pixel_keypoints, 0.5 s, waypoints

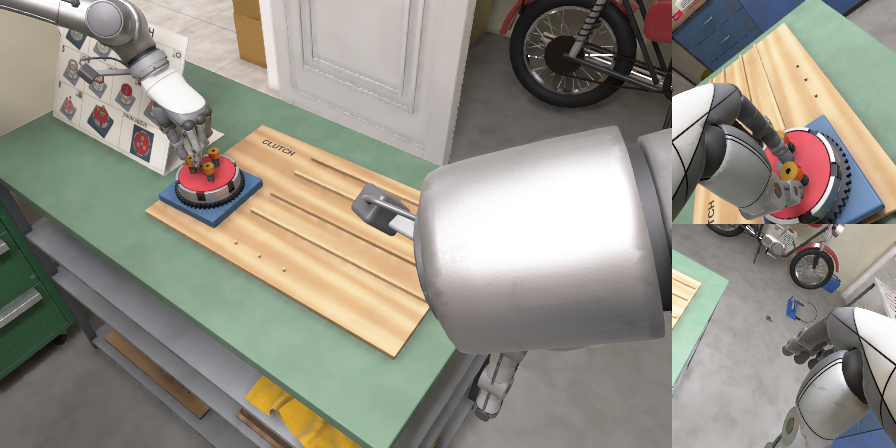R 149 94 403, 2 71 71, 76 -47 45, 104, tips 9 -10 133, 25 112 135, 7 113 135, -11 113 131. L -256 -119 923, 1 71 71, -84 -38 39, 8, tips 16 -35 134, 19 -68 136, 7 -48 68, -11 -47 60. Camera 659, -2 -71 -71

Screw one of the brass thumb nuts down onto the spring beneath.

R742522503 L339308501344399494364396508t499504500i498496499m500501509r500503509
